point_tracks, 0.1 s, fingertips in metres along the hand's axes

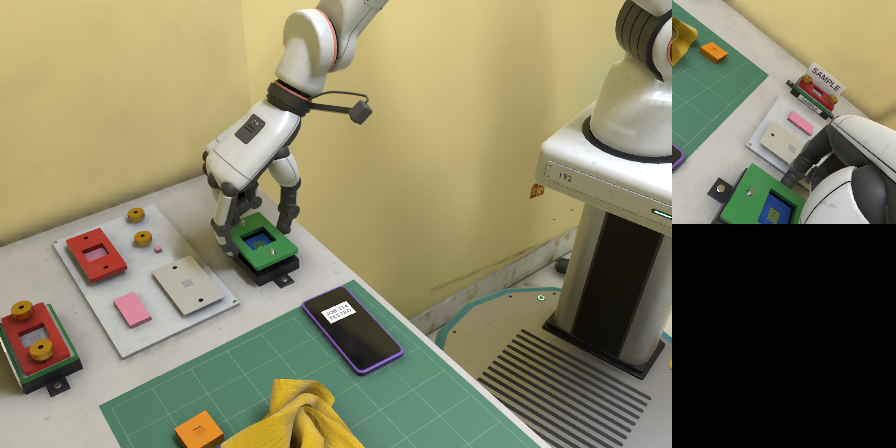R -115 16 983, 1 79 61, -81 37 -46, 43, tips 21 23 176, 21 110 178, 9 64 89, -14 61 79, -31 59 72. Camera 1449, 0 -80 -60
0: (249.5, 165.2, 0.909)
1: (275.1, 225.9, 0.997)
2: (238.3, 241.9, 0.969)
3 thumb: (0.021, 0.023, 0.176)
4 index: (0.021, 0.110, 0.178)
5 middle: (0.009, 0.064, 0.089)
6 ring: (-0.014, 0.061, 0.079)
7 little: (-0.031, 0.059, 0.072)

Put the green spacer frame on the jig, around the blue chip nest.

0: (249.3, 165.1, 0.911)
1: (270.6, 227.5, 0.995)
2: (242.7, 239.7, 0.973)
3 thumb: (0.022, 0.029, 0.175)
4 index: (0.022, 0.104, 0.177)
6 ring: (-0.014, 0.062, 0.079)
